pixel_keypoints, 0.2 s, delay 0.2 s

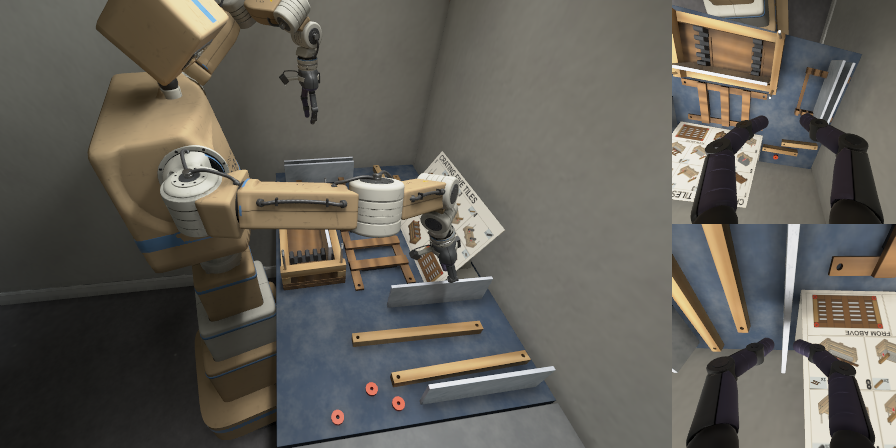R 310 135 855, 32 67 67, -12 -67 73, 22, tips 0 -20 146, 0 18 146. L -86 -354 1015, -2 74 68, -39 -63 67, 36, tips 0 27 146, 0 -26 146. Base. Camera 821, 2 -74 -68

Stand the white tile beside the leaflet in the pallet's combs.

R605530501612577505607563498i500500500 L471281500i500500500 B500500500
